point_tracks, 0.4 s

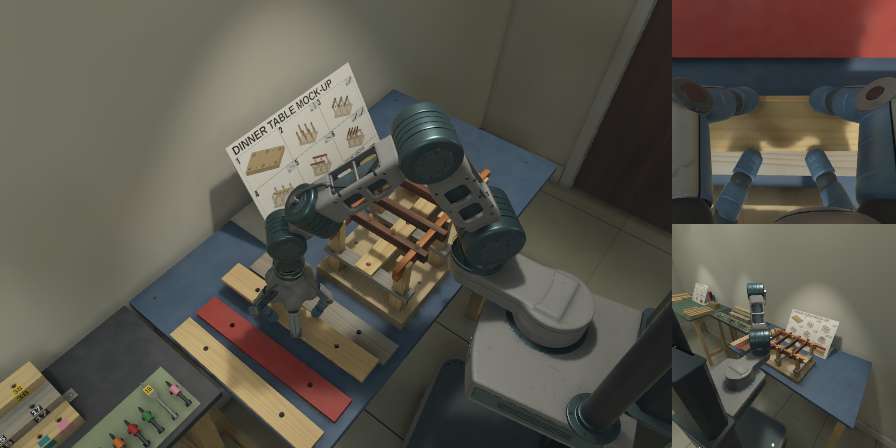R -87 187 1152, 0 64 77, -12 -76 64, 67, tips 0 -42 157, 43 0 157, 0 43 157, -44 0 157. Base. Camera 1881, 0 -65 -76
0: (290.0, 280.0, 1.060)
1: (295.1, 330.6, 1.124)
2: (292.2, 294.9, 1.180)
3: (0.000, -0.042, 0.157)
4: (0.043, 0.000, 0.157)
5: (0.000, 0.043, 0.157)
6: (-0.044, 0.000, 0.157)
base: (0.000, 0.000, 0.000)

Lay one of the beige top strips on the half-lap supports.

0: (284.8, 233.6, 1.020)
1: (293.7, 285.1, 1.090)
2: (285.2, 257.2, 1.134)
3: (0.000, -0.034, 0.155)
4: (0.028, 0.000, 0.153)
5: (0.000, 0.027, 0.153)
6: (-0.028, 0.000, 0.153)
